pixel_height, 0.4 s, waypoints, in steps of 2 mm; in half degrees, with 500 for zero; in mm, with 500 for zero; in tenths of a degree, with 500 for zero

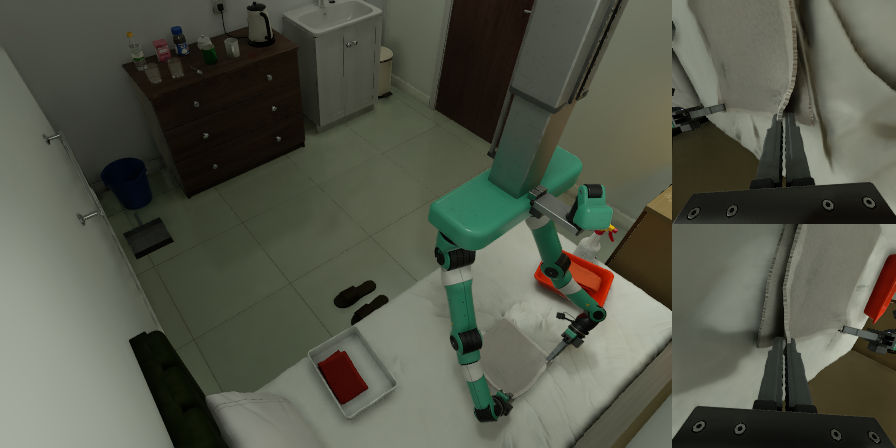R 596 1602 587, 60 67 44, 43 -73 53, 3. L 794 1603 733, -60 67 -43, 64 73 25, 3. Base. Camera 2087, -2 74 67, 100 2 0

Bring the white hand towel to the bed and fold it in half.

R508396243499501499515 L549357242499499500515 B500500500
